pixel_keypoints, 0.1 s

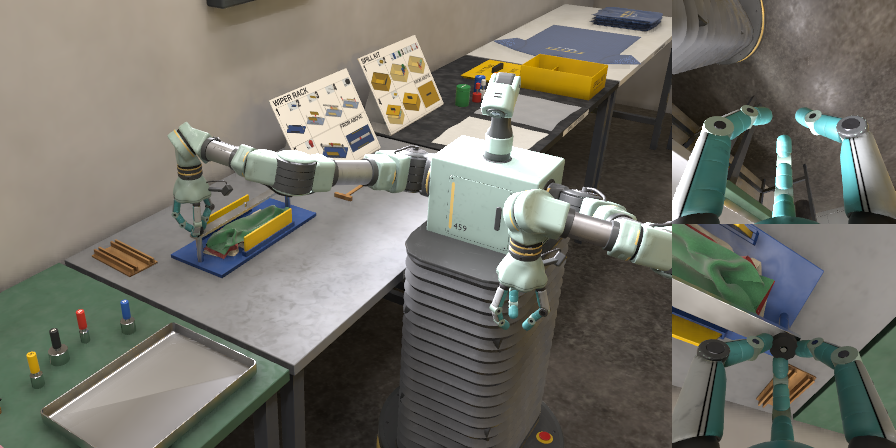R -354 13 1860, 0 88 48, -60 38 -71, 20, tips 0 -21 144, 10 15 144, -14 3 142. L 353 187 1445, 0 88 47, 83 27 -50, 31, tips 0 23 147, 20 -12 147, -21 -12 146. Base. Camera 1822, 0 -88 -48

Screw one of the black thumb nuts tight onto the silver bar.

R357441500365502496357508503t500516493i482480484m520493488 L684563500692648499664633501i500500500m500499500 B500500500
